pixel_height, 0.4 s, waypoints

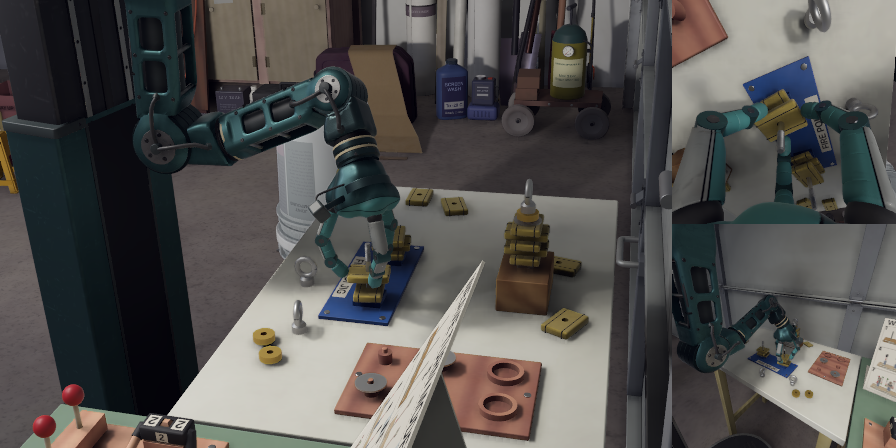R 10 588 1135, 0 100 0, -37 0 93, 47, tips 0 -31 152, 27 16 152, -28 16 153. Base. Camera 647, -2 42 91, 100 5 0

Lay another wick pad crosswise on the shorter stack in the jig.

R365275046500500500498t500501499i499499499m502499499 B500500500
